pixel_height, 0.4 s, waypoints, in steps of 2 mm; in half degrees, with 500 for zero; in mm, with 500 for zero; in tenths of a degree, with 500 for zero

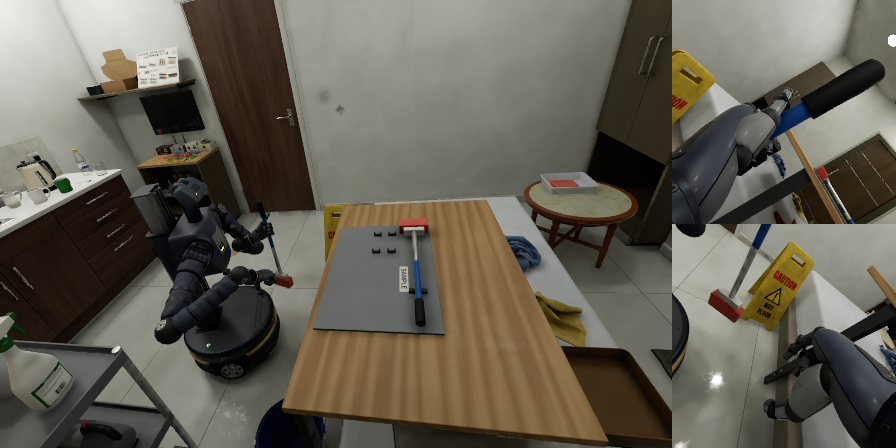R -444 915 1043, 4 99 9, 43 -10 90, 41, tips 15 8 124, 15 85 125, 7 43 74, -10 40 66, -21 39 60. L -435 778 1343, 85 -28 -45, -44 11 -89, 0, tips 64 -97 78, 22 -39 61, 6 -39 52, -12 -37 47, -28 -35 52. Base. Camera 1583, -7 51 86, 99 14 0

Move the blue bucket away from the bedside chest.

R267287334500500500501t500500500i500500500m500501499r500501500l501500499 L272226403500500500500t500501501i500498497m500495500r500497499l500498497 B501500494
